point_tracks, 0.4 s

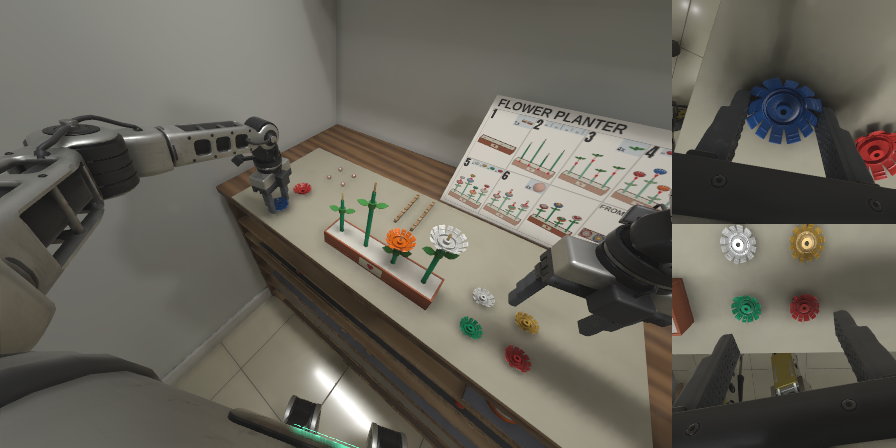R 314 127 327, 0 67 74, 88 35 -32, 79. L -169 -63 659, 0 67 74, 44 -67 61, 54. Base. Camera 468, 0 -68 -74
0: (630.4, 266.4, 0.238)
1: (511.8, 294.7, 0.343)
2: (592.2, 326.7, 0.311)
10: (268.7, 166.4, 0.571)
11: (285.0, 194.0, 0.682)
12: (270.0, 209.4, 0.637)
base: (0.000, 0.000, 0.000)

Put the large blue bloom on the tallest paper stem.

10: (270.7, 155.9, 0.536)
11: (287.2, 187.0, 0.647)
12: (272.0, 202.3, 0.603)
